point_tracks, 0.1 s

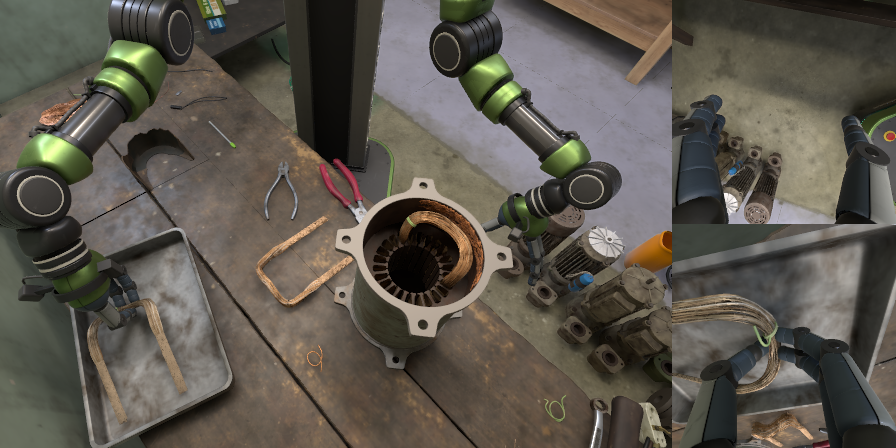R -350 128 633, 3 45 89, -36 -83 43, 1, tips 0 -20 146, 12 -2 141, -12 -1 141. L 353 74 814, -12 78 62, -77 -47 43, 126, tips 0 75 145, 12 -74 147, -12 -74 147. Camera 1403, 1 -50 -87
0: (81.0, 276.4, 0.526)
1: (126.6, 305.5, 0.629)
2: (125.0, 293.9, 0.638)
3: (0.000, -0.020, 0.146)
4: (0.012, -0.002, 0.141)
5: (-0.012, -0.001, 0.141)
10: (523.8, 213.3, 0.739)
11: (468.3, 240.9, 0.845)
12: (533.6, 275.5, 0.782)
13: (0.000, 0.075, 0.145)
14: (0.012, -0.074, 0.147)
15: (-0.012, -0.074, 0.147)

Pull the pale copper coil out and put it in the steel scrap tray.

0: (86.6, 279.1, 0.538)
1: (130.3, 307.5, 0.640)
2: (128.8, 296.7, 0.649)
3: (0.000, 0.006, 0.134)
4: (0.012, -0.016, 0.133)
5: (-0.012, -0.015, 0.133)
10: (523.9, 213.3, 0.740)
11: (468.3, 240.9, 0.845)
12: (533.6, 275.5, 0.782)
